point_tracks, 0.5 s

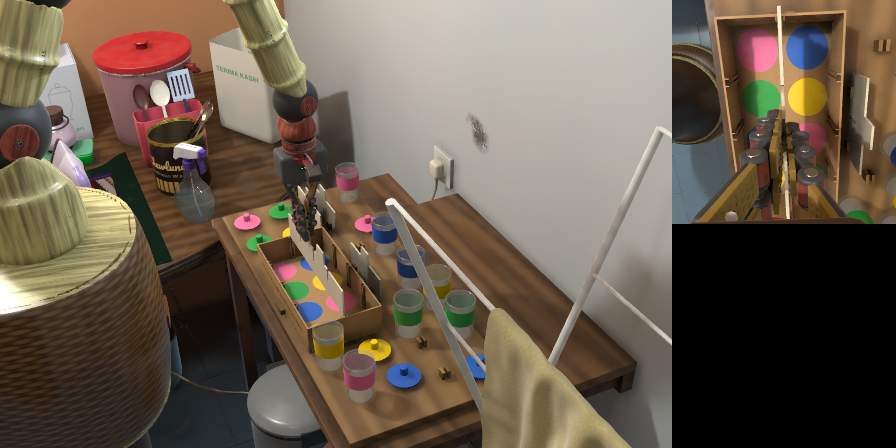R -59 8 1639, 5 83 55, 92 -25 29, 2. Base. Camera 1085, -5 -83 -56
0: (300.7, 174.3, 1.572)
1: (300.0, 228.3, 1.636)
2: (310.3, 225.5, 1.642)
base: (0.000, 0.000, 0.000)

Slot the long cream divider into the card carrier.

0: (301.2, 180.7, 1.580)
1: (300.9, 234.1, 1.643)
2: (310.3, 231.5, 1.649)
